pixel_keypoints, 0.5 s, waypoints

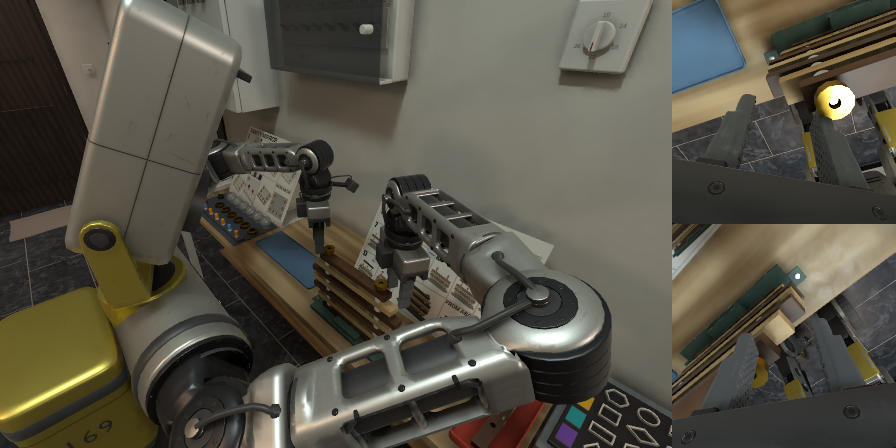R 119 130 634, 2 84 54, 24 52 -82, 45. L -42 42 783, 1 86 52, 14 51 -85, 45. Base. Camera 1425, -1 -85 -52

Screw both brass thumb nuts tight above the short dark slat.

R557531478544595473561625484 L488452518493529523486511511 B500500500
